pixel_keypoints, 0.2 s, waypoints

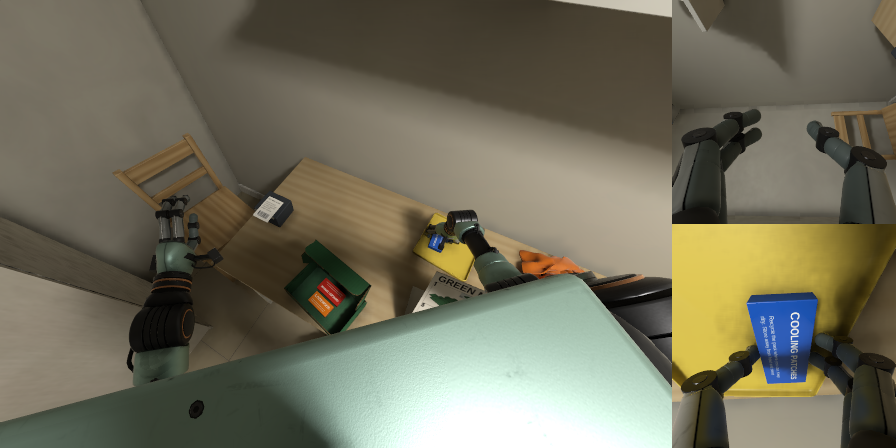R 432 57 945, 14 28 95, -88 -41 25, 55, tips 0 -34 145, 12 42 147, -12 35 147. L -327 -28 495, -17 -86 49, -11 51 86, 50, tips 0 34 146, 12 -33 146, -12 -33 146. Base. Camera 858, 0 -53 -85

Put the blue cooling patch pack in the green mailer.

R612509502609524504595515499t500515496i500487498m500487497 L341556501359493506342463495i500500500m500500500 B500500500
